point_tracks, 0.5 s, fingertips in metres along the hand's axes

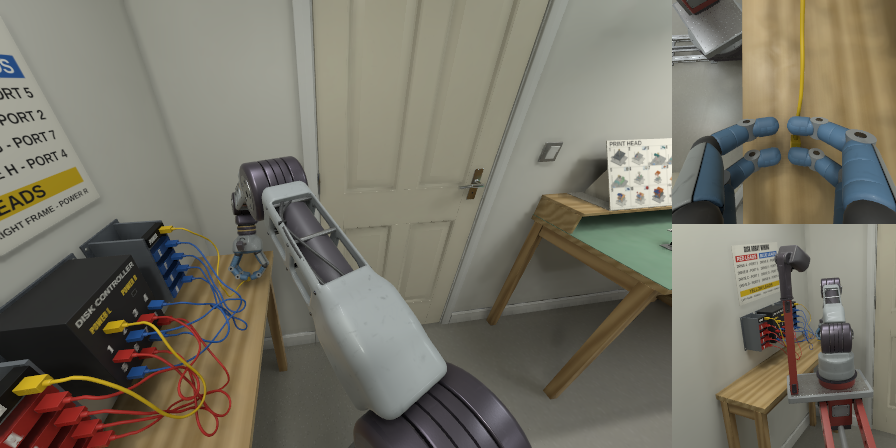R -286 183 799, 5 100 6, -99 6 -10, 7, tips 18 -12 131, 18 11 131, -18 12 131, -18 -11 130. Base. Camera 1414, 0 -86 -51
0: (246.9, 242.1, 0.792)
1: (253.8, 277.3, 0.801)
2: (245.3, 278.0, 0.798)
3 thumb: (0.018, -0.012, 0.131)
4 index: (0.018, 0.011, 0.131)
5 middle: (-0.018, 0.012, 0.131)
6 ring: (-0.018, -0.011, 0.130)
base: (0.000, 0.000, 0.000)

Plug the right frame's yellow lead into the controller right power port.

0: (244.8, 249.4, 0.758)
1: (254.1, 281.9, 0.797)
2: (245.5, 282.6, 0.794)
4 index: (0.018, 0.012, 0.131)
6 ring: (-0.018, -0.012, 0.131)
